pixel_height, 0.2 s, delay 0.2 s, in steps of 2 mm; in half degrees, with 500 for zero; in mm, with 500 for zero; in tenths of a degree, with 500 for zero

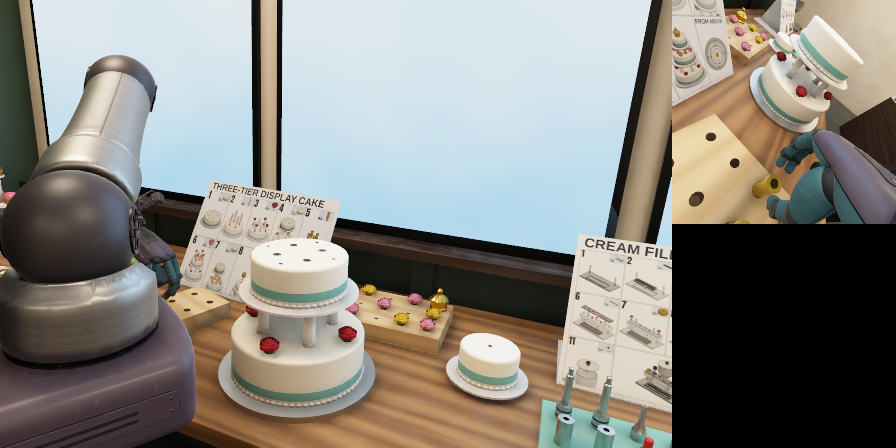R -357 436 968, 0 100 0, 88 0 -47, 35, tips 15 22 124, 24 72 125, 6 72 125, -10 40 66, -22 39 60. Base. Camera 1343, 1 28 96, 100 -4 0

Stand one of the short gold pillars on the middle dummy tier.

R160296444500500500492t500502500i500499500m500498500r500500499l500500499 B500500500
